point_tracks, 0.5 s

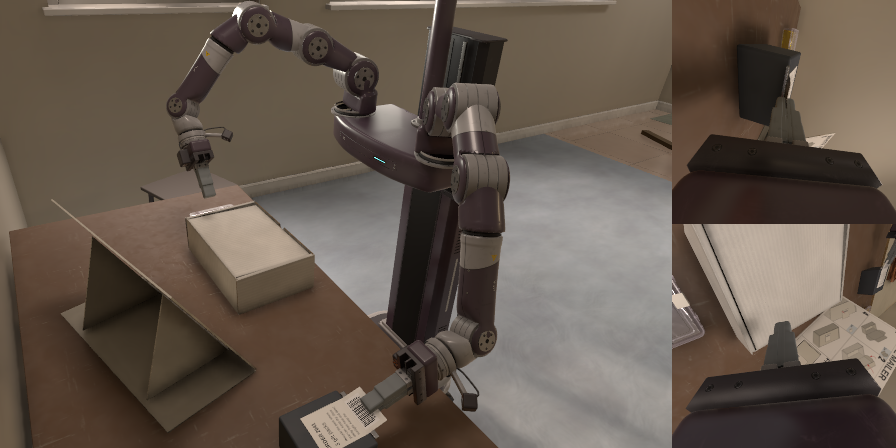R -317 -78 1212, 30 95 -4, 48 -19 -86, 0. L 57 291 785, -84 43 -35, -15 -78 -60, 0. Base. Camera 725, 5 -86 -50
0: (193.9, 145.8, 1.216)
1: (206.7, 192.5, 1.220)
2: (208.8, 190.5, 1.203)
10: (427.5, 364.0, 0.827)
11: (369.6, 399.6, 0.779)
12: (370.9, 406.6, 0.792)
base: (0.000, 0.000, 0.000)

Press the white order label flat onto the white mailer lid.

0: (194.0, 145.8, 1.215)
1: (206.8, 192.5, 1.219)
2: (208.9, 190.5, 1.202)
10: (433.1, 334.2, 0.822)
11: (375.3, 369.2, 0.775)
12: (376.7, 376.5, 0.787)
